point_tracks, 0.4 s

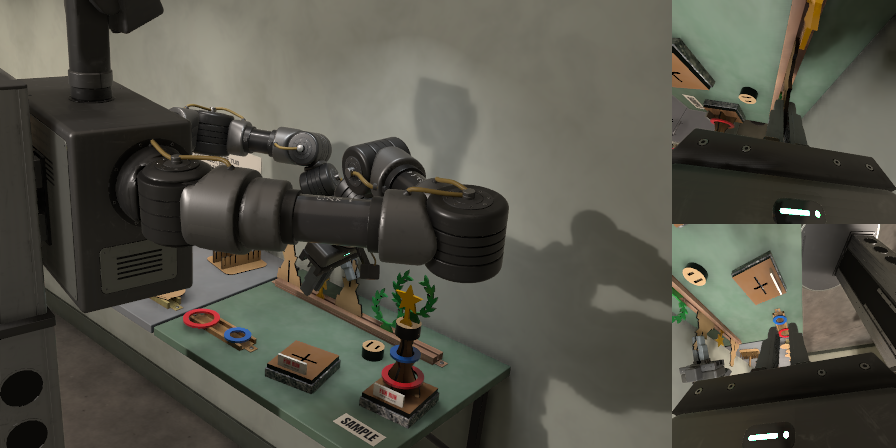R -41 106 1312, -41 68 60, -64 26 -73, 14. L 36 108 1637, 33 94 0, 67 -23 70, 4. Base. Camera 817, 6 -93 -37
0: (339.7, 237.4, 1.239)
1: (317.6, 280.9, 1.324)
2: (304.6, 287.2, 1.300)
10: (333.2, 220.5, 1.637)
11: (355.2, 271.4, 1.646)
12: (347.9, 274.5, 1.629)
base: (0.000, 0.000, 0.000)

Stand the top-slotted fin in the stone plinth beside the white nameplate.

0: (349.6, 222.3, 1.211)
1: (324.4, 264.4, 1.299)
2: (310.6, 269.9, 1.275)
10: (329.3, 210.7, 1.601)
11: (352.0, 262.5, 1.611)
12: (345.8, 265.3, 1.597)
